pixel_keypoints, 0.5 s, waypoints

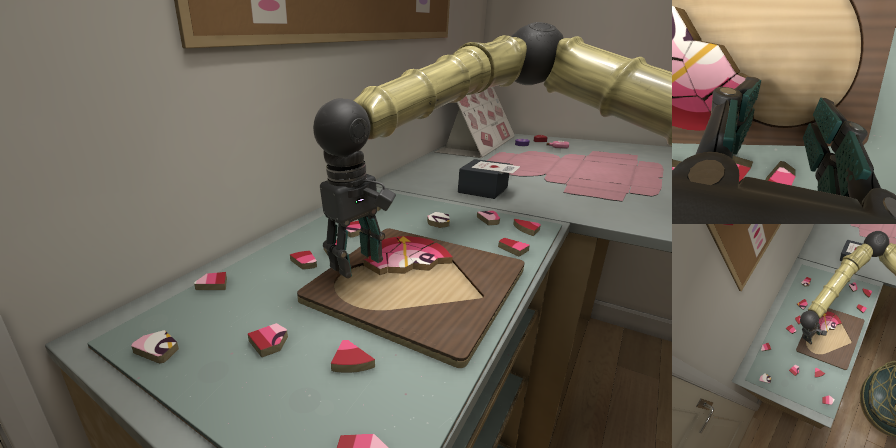R 35 58 734, 11 89 44, -81 34 -47, 57. Camera 417, -4 -92 -40

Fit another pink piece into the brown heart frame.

R427514308460607326411639306
